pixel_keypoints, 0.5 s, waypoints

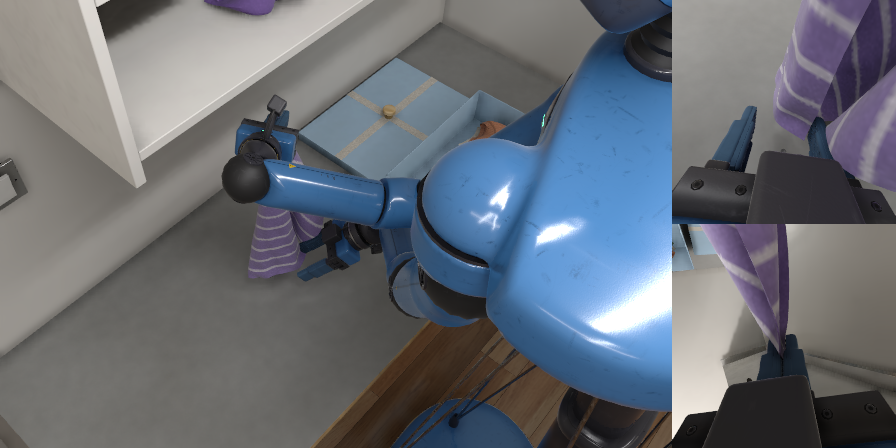R -99 -186 1282, 16 -52 84, -98 -22 5, 6. L -67 79 1517, -81 43 40, -11 -78 61, 58. Base. Camera 1333, 1 -61 -79

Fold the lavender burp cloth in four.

R427386500448345500438341500 L510517503462531502466576502 B500500500
